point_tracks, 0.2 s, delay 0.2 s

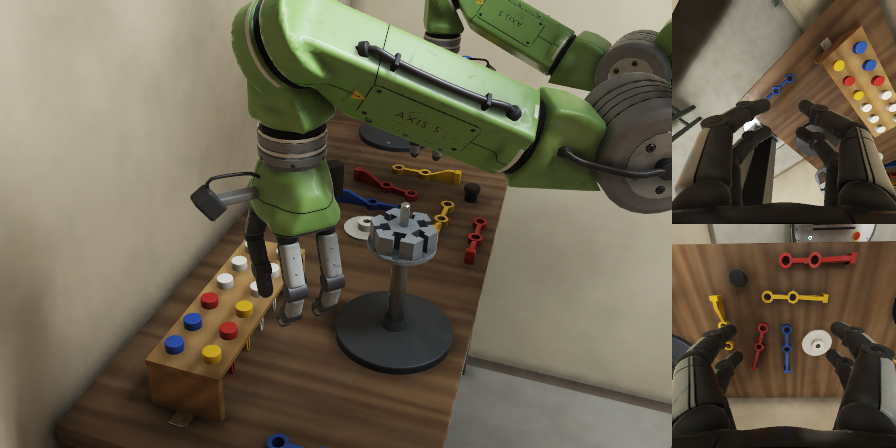R 168 -152 1186, -2 85 52, -30 49 -82, 105, tips 18 -61 147, 18 60 147, -18 60 147, -18 -60 147. L -43 68 668, -4 85 53, -46 -48 75, 30, tips 18 23 146, 18 -23 147, -18 -23 147, -18 23 147. Base. Camera 647, 3 -85 -52
0: (438.3, 68.1, 1.123)
1: (438.2, 121.9, 1.237)
2: (424.8, 149.8, 1.135)
3: (0.018, -0.061, 0.147)
4: (0.018, 0.060, 0.147)
5: (-0.018, 0.060, 0.147)
6: (-0.018, -0.060, 0.147)
10: (291.1, 185.1, 0.605)
11: (280.8, 279.0, 0.687)
12: (301.7, 307.4, 0.650)
13: (0.018, 0.023, 0.146)
14: (0.018, -0.023, 0.147)
15: (-0.018, -0.023, 0.147)
16: (-0.018, 0.023, 0.147)
base: (0.000, 0.000, 0.000)

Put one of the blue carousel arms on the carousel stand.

0: (380.8, 110.4, 1.185)
1: (383.5, 160.4, 1.289)
2: (369.4, 183.9, 1.208)
3: (0.018, -0.050, 0.147)
4: (0.018, 0.042, 0.147)
5: (-0.018, 0.042, 0.147)
6: (-0.018, -0.042, 0.147)
10: (290.6, 184.8, 0.605)
11: (280.6, 278.9, 0.687)
12: (301.4, 307.1, 0.650)
14: (0.018, -0.023, 0.146)
15: (-0.018, -0.023, 0.146)
16: (-0.018, 0.023, 0.146)
